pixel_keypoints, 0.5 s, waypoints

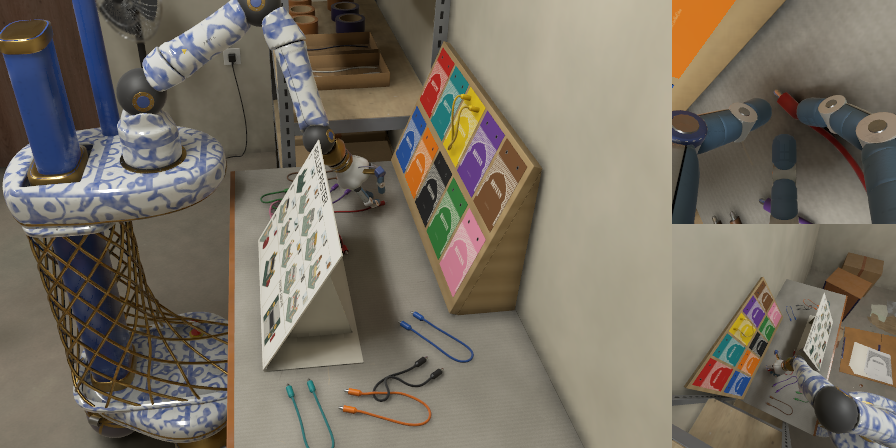R 100 -74 1724, 56 48 68, -70 71 7, 21, tips 0 -18 146, 16 10 147, -16 10 147. Base. Camera 963, -1 -82 -57

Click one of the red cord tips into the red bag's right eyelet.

R515433511548455509535476511t500499500i500501500m500500500 B500500500
